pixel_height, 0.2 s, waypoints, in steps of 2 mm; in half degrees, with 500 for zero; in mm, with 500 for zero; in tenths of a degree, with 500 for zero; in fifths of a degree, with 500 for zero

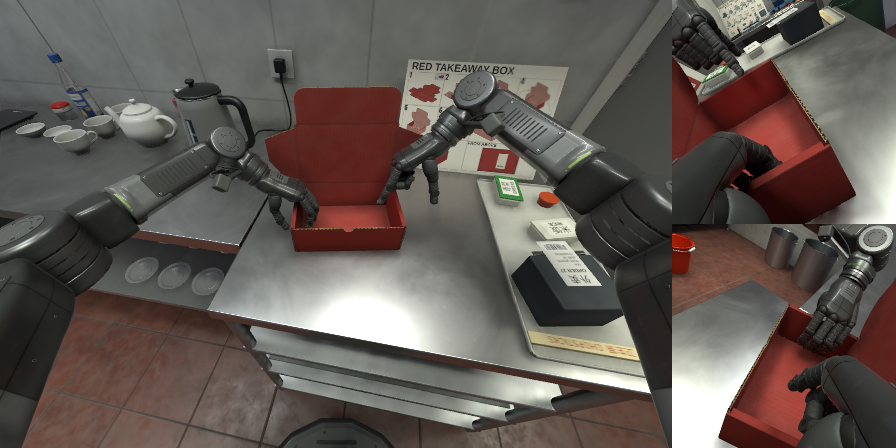R 154 365 413, 0 97 -26, -100 0 -1, 71, tips 15 -12 123, 16 104 124, 6 44 74, -10 40 66, -21 39 60. L -94 442 414, 14 98 -16, -99 14 -3, 40, tips 15 -19 124, 21 -74 125, 5 -74 125, -13 -75 122, -27 -77 109. Base. Head 0 38. Camera 1274, 0 73 68, 100 0 0

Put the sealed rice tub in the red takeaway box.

R406199455500500500501t500500501i500502499m500499501r500500500l500500501 L294211436511499500500t500500500i500500500m500500500r500500500l500500500 B500500500
